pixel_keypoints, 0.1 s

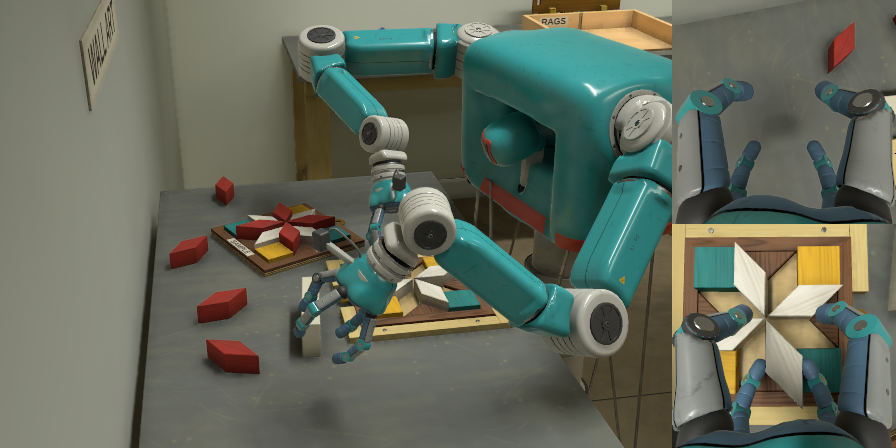R 109 49 1540, 10 98 -17, -78 18 60, 65, tips 0 -45 123, 45 0 123, 0 33 123, -33 0 123. L -18 144 1181, -62 69 37, -51 -71 48, 75, tips 0 45 123, 44 0 123, 0 -44 123, -44 0 123. Base. Camera 759, -2 -91 -42

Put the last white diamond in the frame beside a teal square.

R553442499577535502545545496t500500500i500500500m500493498r506500499 L542568500468615501505700499t500500500i500500500m500500500r500500500 B500500500
